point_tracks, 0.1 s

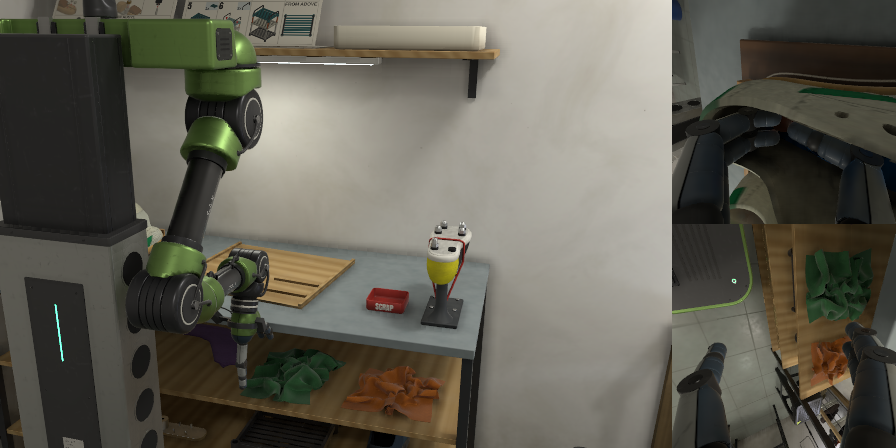R -190 310 1492, 10 79 61, 26 -61 75, 126, tips 0 -75 146, 12 74 147, -12 74 147. L -772 76 1990, -5 98 -20, 8 20 98, 6, tips 0 12 130, 12 -11 131, -12 -11 130. Base. Camera 1498, 1 -96 -29
0: (243.9, 320.5, 1.418)
1: (241.8, 381.2, 1.437)
2: (264.3, 333.0, 1.546)
3: (0.000, -0.075, 0.146)
4: (0.012, 0.074, 0.147)
5: (-0.012, 0.074, 0.147)
10: (91.0, 209.8, 2.013)
11: (88.2, 248.2, 2.003)
12: (84.3, 246.8, 1.977)
13: (0.000, 0.012, 0.130)
14: (0.012, -0.011, 0.131)
15: (-0.012, -0.011, 0.130)
base: (0.000, 0.000, 0.000)

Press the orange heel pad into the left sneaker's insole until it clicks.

0: (243.9, 320.5, 1.418)
1: (241.7, 381.3, 1.437)
2: (264.3, 333.0, 1.546)
10: (91.1, 207.4, 2.014)
11: (87.8, 245.7, 2.000)
12: (84.8, 244.6, 1.980)
13: (0.000, 0.007, 0.130)
14: (0.012, -0.006, 0.131)
15: (-0.012, -0.006, 0.130)
